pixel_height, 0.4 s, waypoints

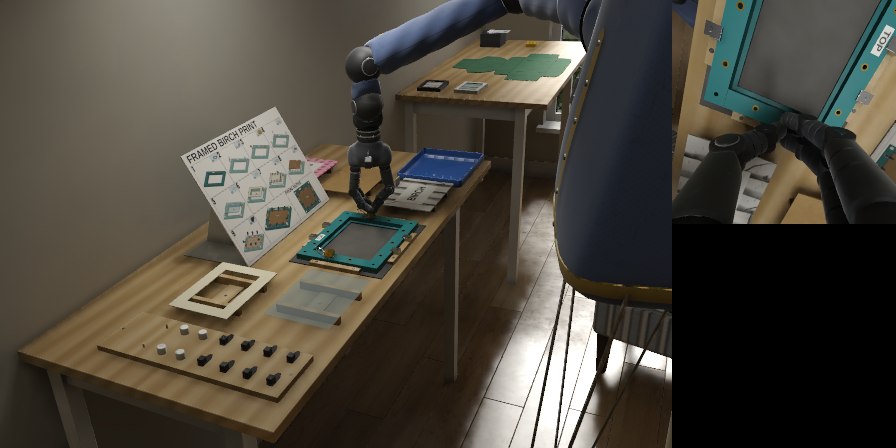R 48 719 1632, 0 100 -1, -99 0 14, 0, tips 0 -8 176, 15 5 177, -15 5 177. Base. Camera 773, -3 43 90, 100 6 0

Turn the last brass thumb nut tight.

R371205051500586499501t500502499i500501501m500500501 B500500500
